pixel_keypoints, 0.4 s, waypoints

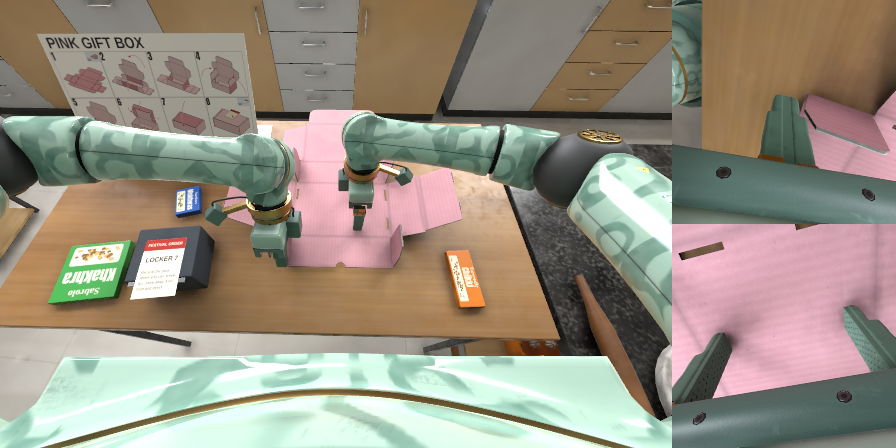R 50 -42 626, 0 50 87, -1 87 -50, 99. L -105 69 509, -1 73 69, 2 -69 73, 0. Base. Head 0 60. Camera 1337, 0 -50 -87

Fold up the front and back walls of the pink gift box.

R524425514519443514521509507 L435457495446524500444539491 B500500500 E499500
